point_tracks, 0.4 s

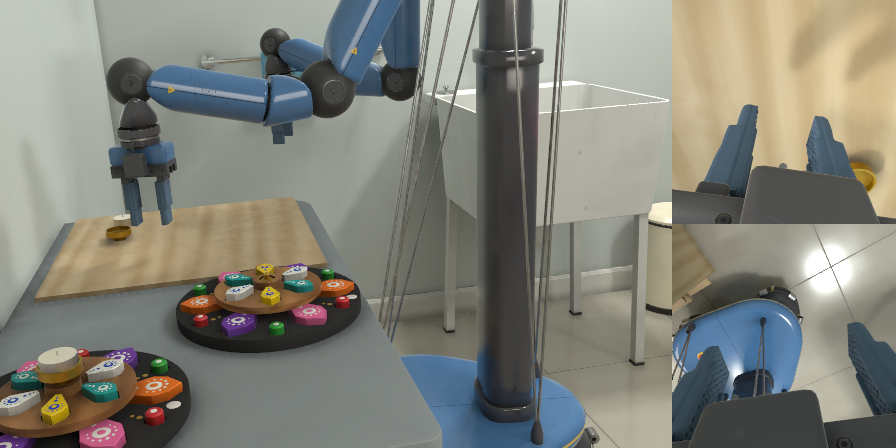R -133 -223 1848, 6 95 30, 14 -30 94, 94. L -308 -12 1227, 7 95 29, -99 4 12, 41. Base. Camera 1207, -6 -95 -30
0: (278.2, 85.9, 1.812)
1: (277.5, 138.5, 1.794)
2: (286.8, 129.9, 1.901)
10: (139.9, 144.9, 1.192)
11: (133.1, 216.4, 1.231)
12: (168.0, 215.1, 1.223)
base: (0.000, 0.000, 0.000)

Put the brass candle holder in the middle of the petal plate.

0: (278.2, 86.0, 1.812)
1: (277.5, 138.5, 1.794)
2: (286.8, 129.9, 1.902)
10: (112.5, 143.3, 1.261)
11: (109.5, 209.2, 1.310)
12: (136.0, 211.6, 1.283)
